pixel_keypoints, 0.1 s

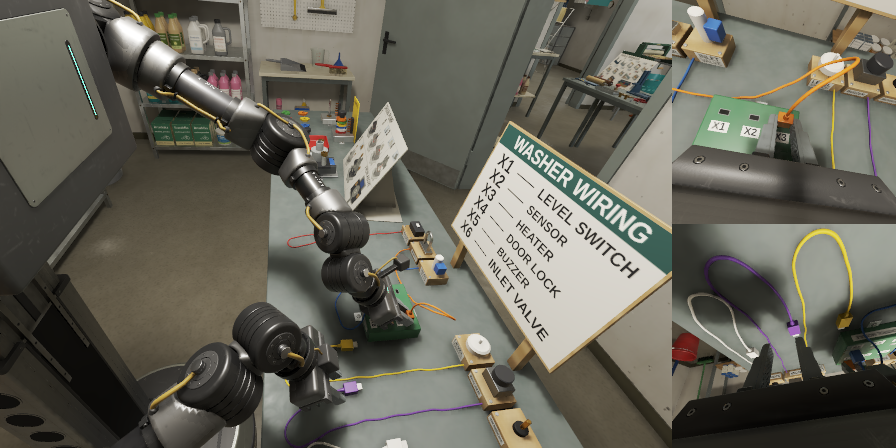R 0 287 557, 45 65 61, -14 -63 77, 32. L 154 203 700, 64 54 55, 13 63 -76, 19. Base. Camera 638, 8 -78 -62

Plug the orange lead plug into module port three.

R464701500 L537601498569640508566629488 B500500500
